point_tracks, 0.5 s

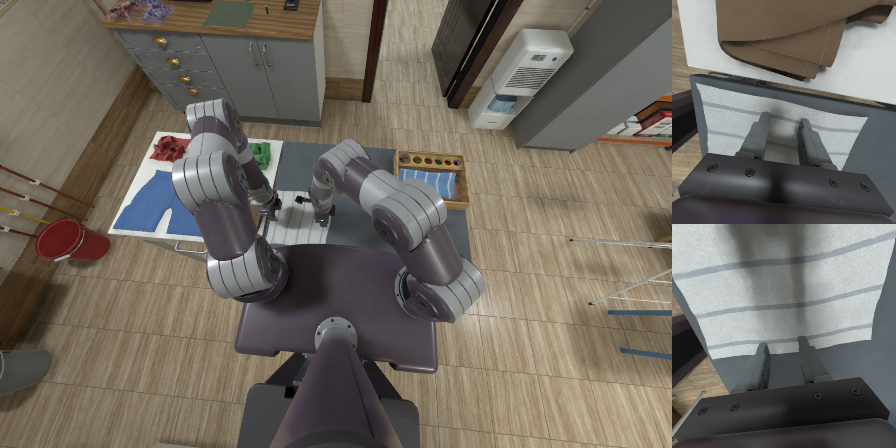R -48 -19 925, 1 36 93, 9 -93 36, 40. L -253 -43 932, 0 36 93, 10 -93 36, 40. Base. Camera 1712, 0 -36 -93
0: (321.5, 205.7, 0.813)
1: (322.7, 225.2, 0.914)
2: (324.2, 211.8, 0.936)
10: (265.8, 199.3, 0.820)
11: (275.5, 206.1, 0.943)
12: (272.7, 219.3, 0.921)
base: (0.000, 0.000, 0.000)

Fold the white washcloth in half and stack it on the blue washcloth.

0: (321.9, 208.3, 0.833)
1: (323.0, 227.1, 0.934)
2: (324.5, 213.8, 0.955)
10: (267.3, 202.1, 0.841)
11: (276.6, 208.3, 0.964)
12: (273.9, 221.3, 0.942)
